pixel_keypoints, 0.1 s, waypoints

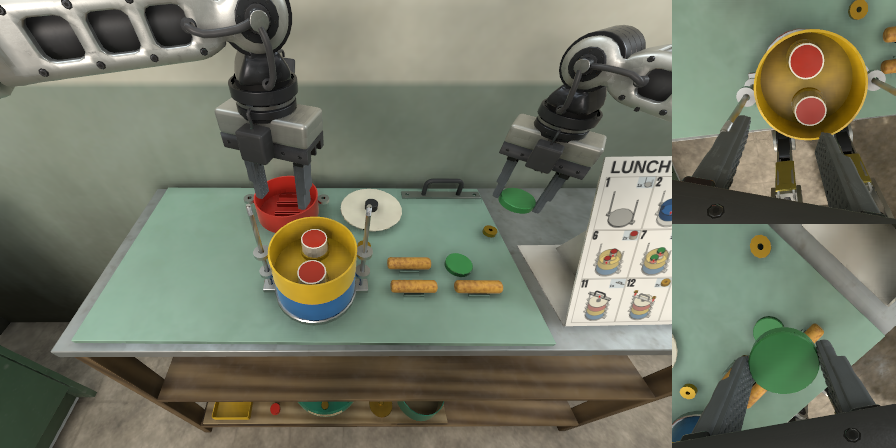R 305 -46 490, -1 70 72, 80 43 -42, 53. L -75 -43 408, 0 70 72, 94 25 -24, 55. Base. Head 0 46. Camera 518, 0 -69 -72

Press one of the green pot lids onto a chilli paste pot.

R658350532612439516649456536 L414315555450452531413425556 B500500500 E500498
